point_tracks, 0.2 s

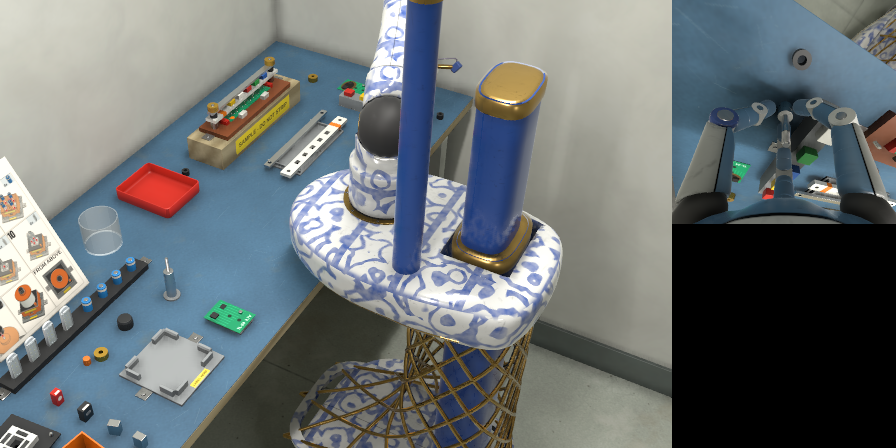R 206 -301 2304, -1 77 64, -55 53 -64, 24, tips 0 -20 146, 18 10 146, -17 10 147. Base. Camera 1275, 0 -77 -64
0: (419.3, 62.9, 2.228)
1: (420.5, 100.6, 2.319)
2: (411.9, 108.4, 2.290)
3: (0.000, -0.020, 0.146)
4: (0.018, 0.010, 0.146)
5: (-0.017, 0.010, 0.147)
base: (0.000, 0.000, 0.000)

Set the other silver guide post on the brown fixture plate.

0: (419.3, 62.9, 2.228)
1: (419.7, 101.4, 2.316)
2: (412.7, 107.6, 2.293)
3: (0.000, -0.015, 0.147)
4: (0.014, 0.008, 0.146)
5: (-0.012, 0.007, 0.147)
